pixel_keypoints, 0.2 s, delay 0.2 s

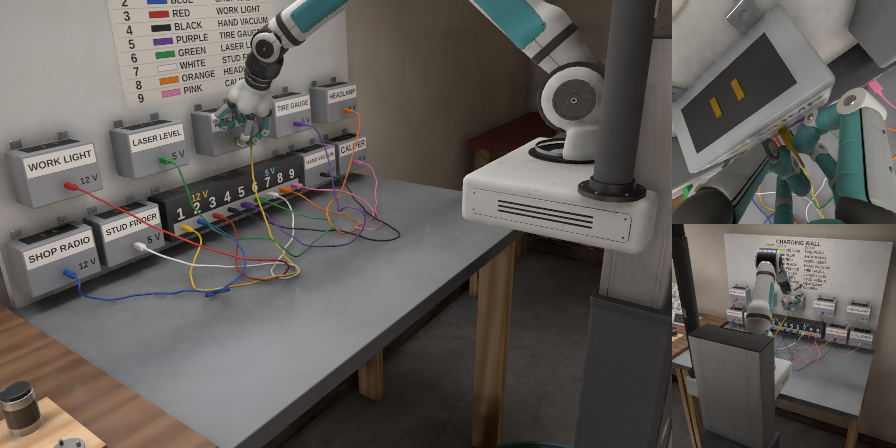R -233 -213 1360, -38 67 63, 68 67 -31, 36, tips 0 28 100, 25 -8 108, 15 20 146, -15 20 146, -25 -8 109. Base. Camera 526, -5 -93 -36

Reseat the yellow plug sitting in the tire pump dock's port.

R428291474406344475419364476t500500500i500500500m500500499r500500500l500500501 B500500500
